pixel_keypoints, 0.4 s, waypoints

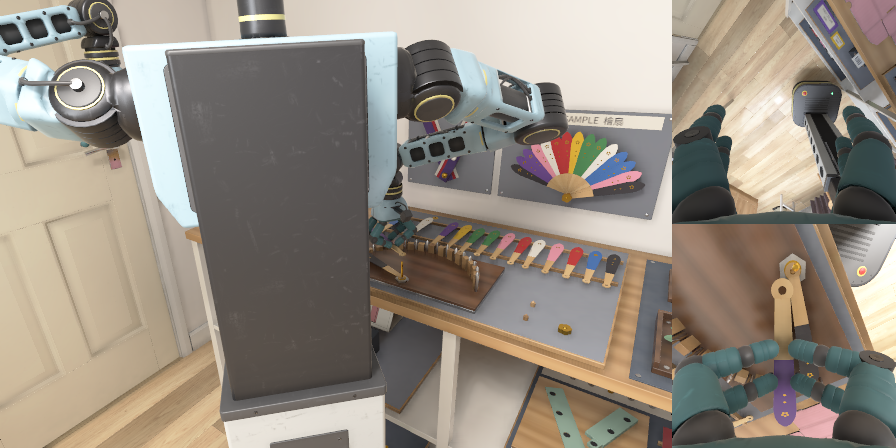R 131 56 1036, 5 91 41, -93 19 -32, 7, tips 19 -12 108, 19 11 108, -19 14 109, -19 -14 109. L -440 -181 874, 5 92 39, 98 -11 13, 112, tips 19 66 131, 19 -66 131, -19 -66 131, -19 66 131. Base. Camera 1322, -5 -92 -40

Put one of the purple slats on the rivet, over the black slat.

R550471485554539484547542486t500502499i500497498m500497498r500503498 L271276500 B500500500
